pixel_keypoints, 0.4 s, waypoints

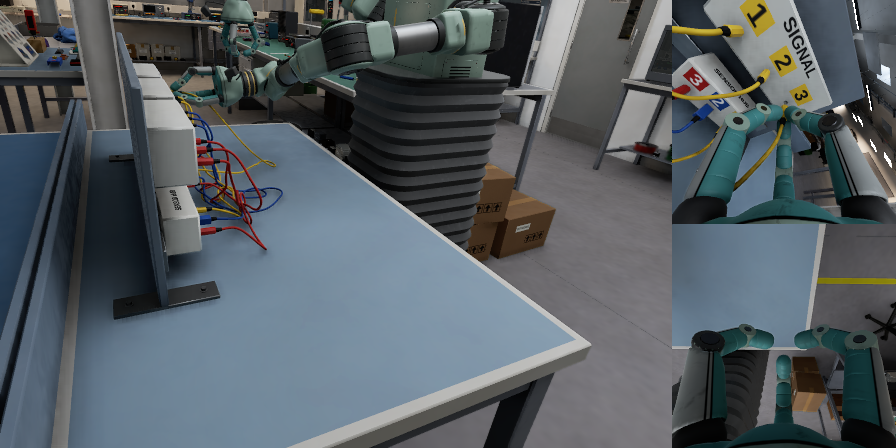R -291 -502 1269, -8 89 45, 7 -45 89, 26, tips 0 -21 132, 18 11 132, -18 10 133. L -370 -309 993, -90 23 -36, -2 -87 -50, 4, tips 0 9 147, 10 -5 146, -9 -5 146. Base. Camera 384, 8 -89 -46

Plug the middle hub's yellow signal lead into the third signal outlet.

R401182500400250497405247503t500500500i500500500m500500500 L389294499337296498338308495t501489494i487507492m512508492 B500500500
